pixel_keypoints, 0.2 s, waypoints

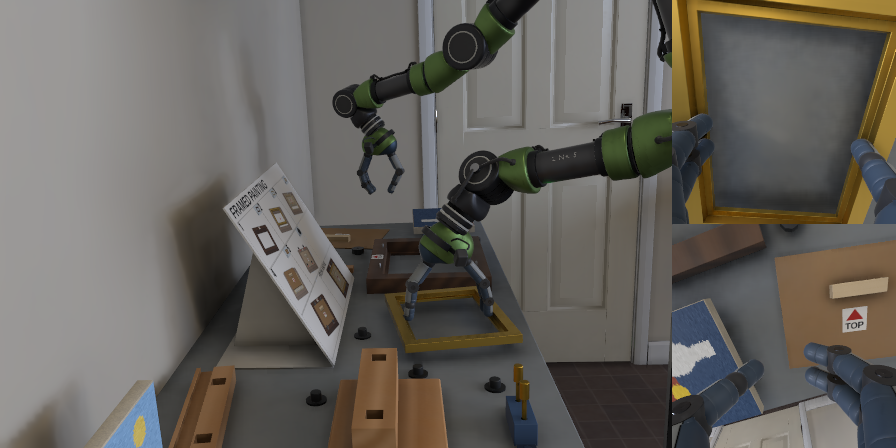R 117 -95 1736, 6 97 25, -94 -3 34, 34, tips 0 -26 145, 12 25 147, -12 25 147. L 192 146 1154, 6 97 24, -100 7 -5, 118, tips 0 68 146, 12 -68 147, -12 -68 147. Base. Camera 476, -6 -97 -24

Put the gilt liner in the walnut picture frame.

R547379500556450501533446501t500499500i500500499m500500499 L608510499568615499651605499t500512495i500490497m500491497 B500500500
